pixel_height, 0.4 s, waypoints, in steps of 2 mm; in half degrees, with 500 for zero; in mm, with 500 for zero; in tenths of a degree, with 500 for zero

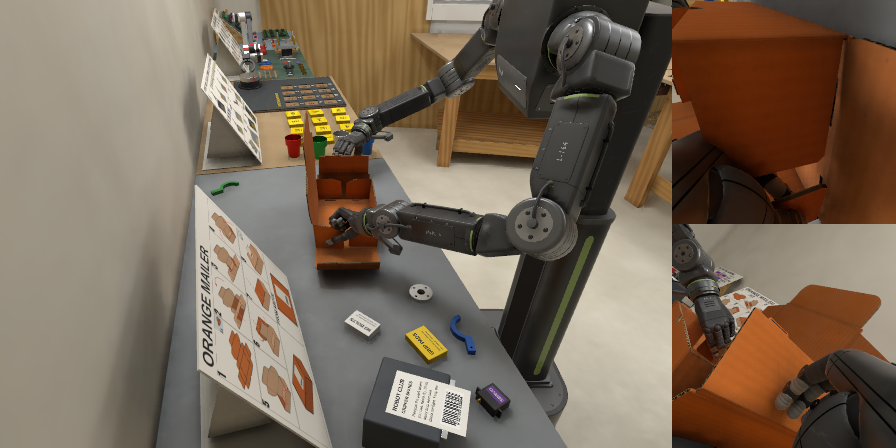R 32 590 1150, -27 77 -58, -40 -63 -66, 41, tips 13 13 105, 17 66 105, 4 67 105, -10 67 102, -23 69 92. L -18 633 854, -79 61 -5, 7 0 -100, 0, tips 12 -30 105, 15 -39 104, 6 -38 53, -9 -37 46, -18 -35 43. Base. Camera 1463, 0 57 82, 100 1 0

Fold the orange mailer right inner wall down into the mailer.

R344169443507473527504t500498499i501503500m500502500r500502500l500502500 L328241411500500503501t505463479i506529479m500500500r499501502l500500500 B500500500
